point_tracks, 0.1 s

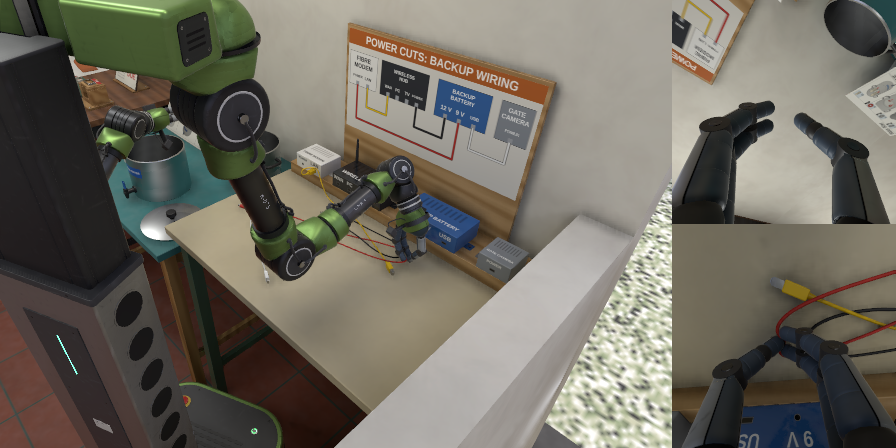R 190 83 1272, -1 79 61, -69 -45 56, 0, tips 0 -9 146, 12 4 147, -12 3 147. L -413 -324 1373, 67 -38 64, -66 7 74, 21, tips 0 20 146, 12 -19 147, -12 -19 147. Base. Camera 865, 2 -80 -61
0: (411.8, 218.0, 1.199)
1: (409.7, 256.0, 1.267)
2: (403.8, 252.4, 1.278)
3: (0.000, -0.009, 0.146)
4: (0.012, 0.004, 0.147)
5: (-0.012, 0.003, 0.147)
10: (152.3, 119.7, 1.297)
11: (187.5, 111.4, 1.389)
12: (193.9, 107.8, 1.358)
13: (0.000, 0.020, 0.146)
14: (0.012, -0.019, 0.147)
15: (-0.012, -0.019, 0.147)
base: (0.000, 0.000, 0.000)

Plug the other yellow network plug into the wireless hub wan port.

0: (405.5, 213.3, 1.162)
1: (404.3, 251.4, 1.234)
2: (398.8, 247.2, 1.246)
3: (0.000, 0.004, 0.140)
4: (0.012, -0.006, 0.142)
5: (-0.012, -0.008, 0.142)
10: (152.2, 119.7, 1.297)
11: (187.4, 111.5, 1.389)
12: (193.8, 107.8, 1.358)
